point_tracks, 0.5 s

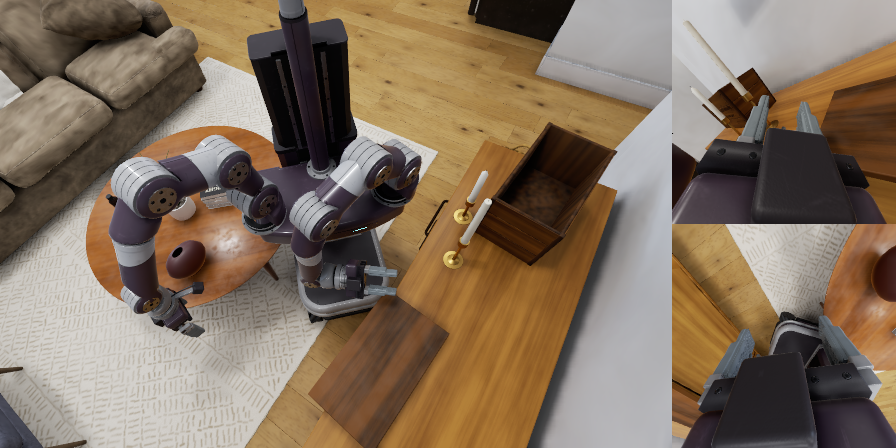R -408 261 920, 8 47 88, -65 -65 40, 94. L 150 156 882, 97 6 -25, 0 97 25, 42. Camera 974, -9 -47 -88
0: (166.0, 305.8, 0.815)
1: (198.4, 332.7, 0.897)
2: (179.2, 301.5, 0.943)
10: (347.3, 276.8, 0.912)
11: (390.7, 291.9, 0.890)
12: (391.6, 270.6, 0.875)

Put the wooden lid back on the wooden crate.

0: (166.0, 305.8, 0.815)
1: (198.5, 332.7, 0.897)
2: (179.3, 301.5, 0.943)
10: (323.9, 287.7, 0.932)
11: (363.5, 308.4, 0.913)
12: (365.1, 292.6, 0.878)
